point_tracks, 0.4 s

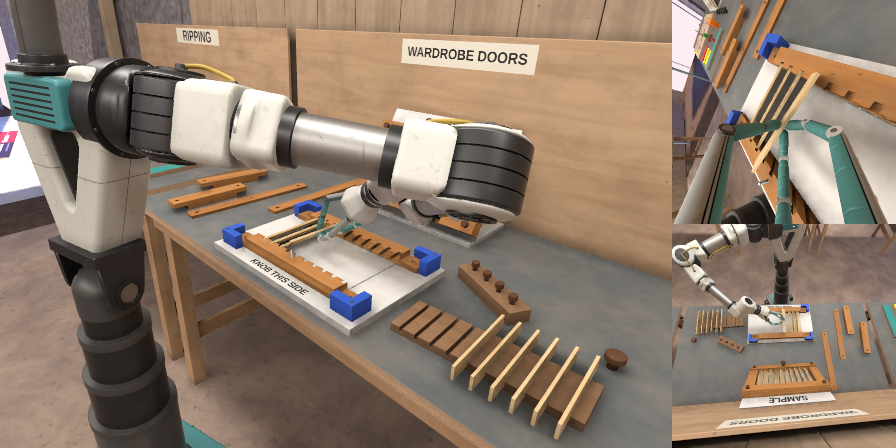R -31 19 1083, -51 38 77, 46 88 -12, 6, tips 0 -11 200, 7 4 200, -8 4 200. Base. Camera 549, 0 -91 -42
0: (348.8, 211.0, 0.990)
1: (319.7, 226.0, 1.084)
2: (324.5, 235.4, 1.081)
3: (0.000, -0.011, 0.200)
4: (0.007, 0.004, 0.200)
5: (-0.008, 0.004, 0.200)
base: (0.000, 0.000, 0.000)

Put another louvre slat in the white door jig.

0: (347.2, 210.0, 0.992)
1: (320.2, 228.8, 1.086)
2: (324.5, 235.7, 1.083)
3: (0.000, -0.007, 0.199)
4: (0.005, 0.001, 0.200)
5: (-0.007, 0.000, 0.199)
